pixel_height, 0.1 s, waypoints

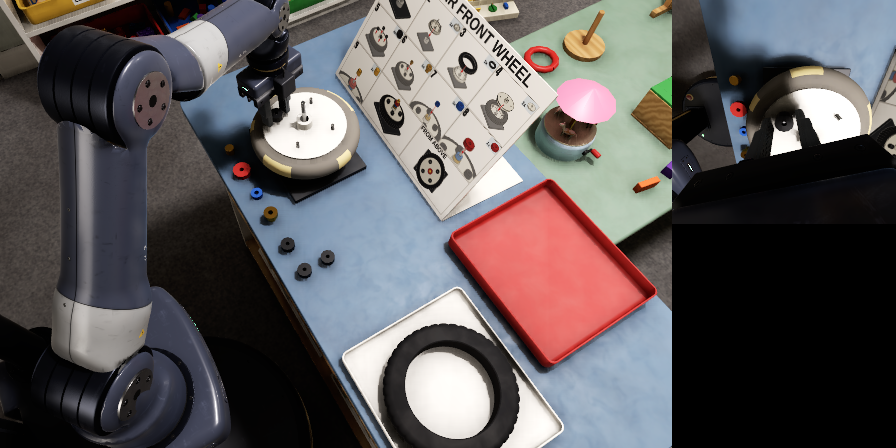R -109 739 633, 0 100 -1, 66 1 75, 34. Base. Camera 843, 0 88 47, 100 0 0

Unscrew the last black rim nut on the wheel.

R275112103500561500466 B500500500
